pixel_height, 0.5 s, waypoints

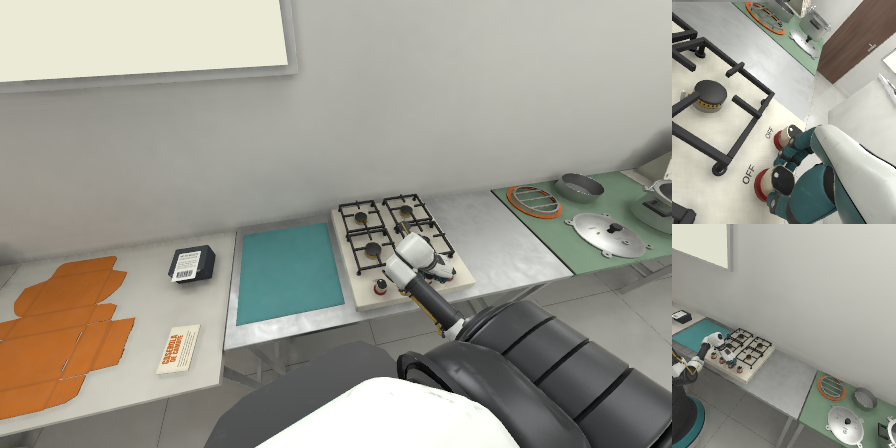R 301 664 357, 1 100 -1, 98 -1 18, 27, tips 15 25 124, 24 66 126, 6 67 125, -10 43 56, -22 42 51. Base. Head -26 49. Camera 760, 0 75 66, 100 0 0

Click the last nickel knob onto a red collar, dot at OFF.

R427275092500500500486t503521494i497488496m500490497r500500500l500500500 B500500500
